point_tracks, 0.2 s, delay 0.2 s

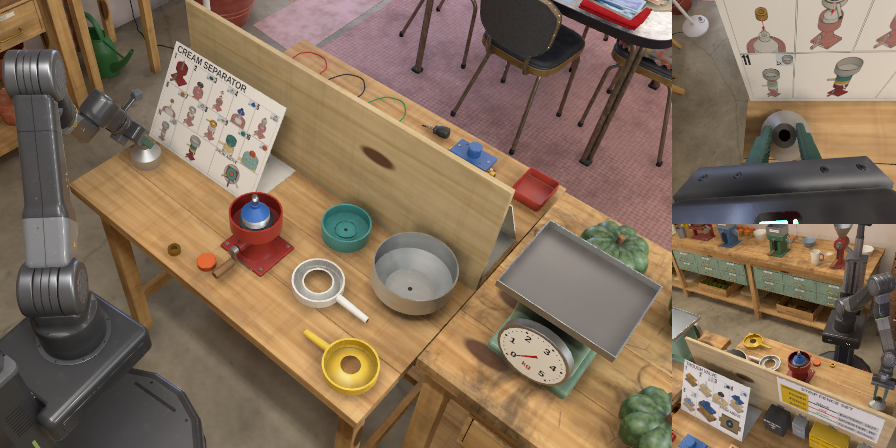R -544 -235 1920, 23 26 94, 82 46 -33, 34. Base. Camera 1423, 6 -64 -76
0: (120.4, 123.0, 1.807)
1: (135.9, 135.9, 1.929)
2: (149.7, 144.0, 1.911)
base: (0.000, 0.000, 0.000)

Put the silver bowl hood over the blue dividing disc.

0: (120.4, 121.0, 1.801)
1: (137.6, 135.1, 1.920)
2: (148.5, 141.5, 1.906)
base: (0.000, 0.000, 0.001)
